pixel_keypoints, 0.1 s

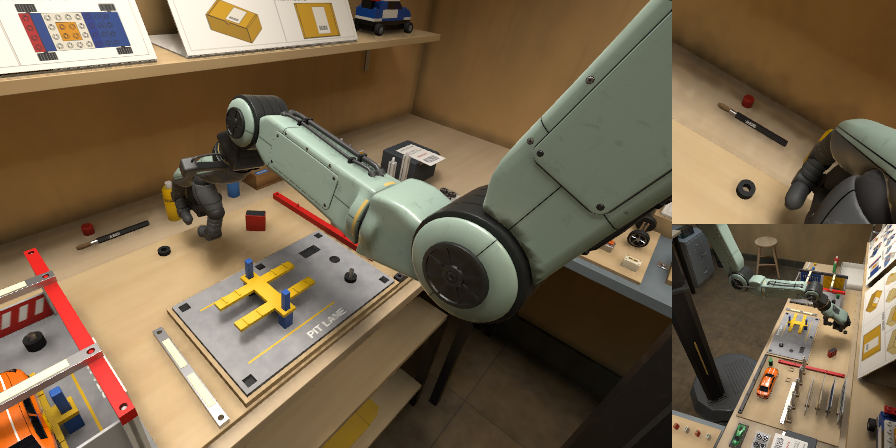R -249 11 675, -18 87 46, -72 -44 54, 17, tips 23 31 129, 23 82 131, 8 52 89, -14 48 80. Base. Camera 1292, 8 -82 -57

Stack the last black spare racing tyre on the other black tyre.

R339426523346523523335508526t500499500m500500500r500500500 B500500500
